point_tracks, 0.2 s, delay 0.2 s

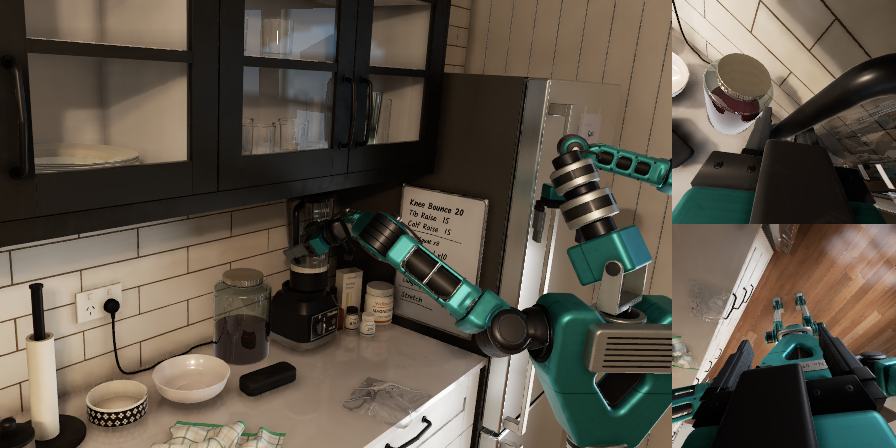R 521 31 1394, -6 97 24, 99 4 10, 94. L -121 69 1631, -80 33 50, 27 -55 79, 35. Camera 781, 6 -97 -25
0: (565.6, 185.9, 1.365)
1: (534.3, 235.5, 1.388)
2: (580.9, 237.1, 1.400)
10: (325.8, 234.2, 1.571)
11: (294.1, 242.3, 1.652)
12: (287.7, 254.0, 1.609)

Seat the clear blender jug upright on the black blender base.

0: (566.4, 185.9, 1.364)
1: (535.0, 235.5, 1.387)
2: (581.6, 237.2, 1.399)
10: (326.3, 233.3, 1.567)
11: (292.8, 244.6, 1.637)
12: (290.5, 249.1, 1.621)
